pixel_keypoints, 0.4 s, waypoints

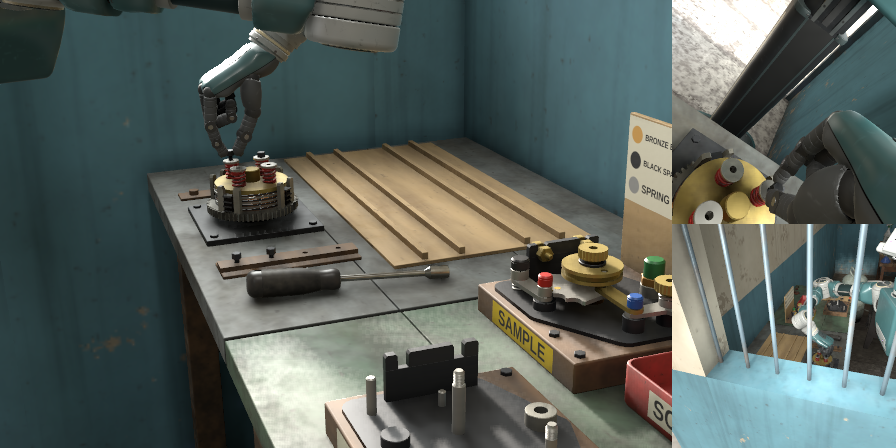R -142 -104 1276, -2 95 32, -95 8 -29, 0, tips 15 38 124, 16 58 125, 7 45 63, -10 43 55, -22 42 50. Base. Camera 411, -3 -94 -33

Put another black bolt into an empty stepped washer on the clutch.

R392253501402386501387387502t502512496i502489496m500499500r500500500l500500500 B500500500
